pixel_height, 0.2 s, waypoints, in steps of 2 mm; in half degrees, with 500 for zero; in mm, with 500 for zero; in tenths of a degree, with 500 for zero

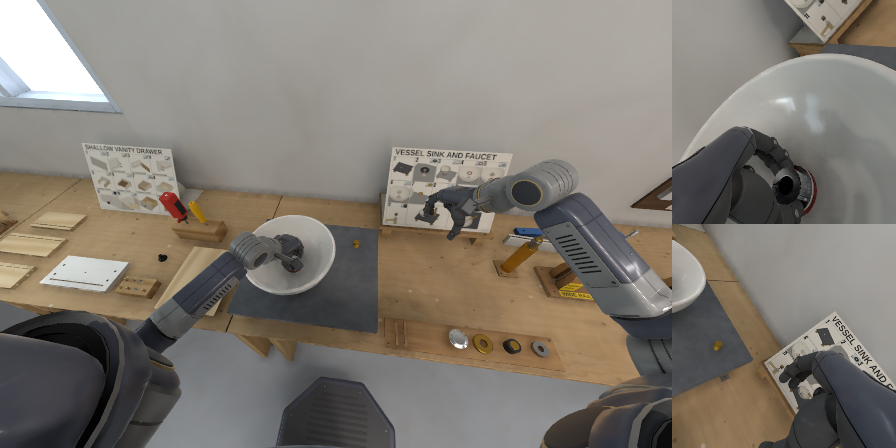R 267 435 377, 0 100 0, -36 0 93, 70, tips 15 4 125, 23 89 126, 6 89 125, -10 40 66, -21 39 60. L -138 630 384, 0 100 0, -38 0 -93, 34, tips 15 -21 124, 24 -70 126, 6 -71 125, -10 -41 62, -21 -40 56. Base. Camera 1538, 0 76 65, 100 0 0

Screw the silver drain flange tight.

R439222552500499500500t500500500i500500500m500500500r500500500l500500500 L292260454500584499486t501477495i498512497m500509497r500500500l501499499 B500500500
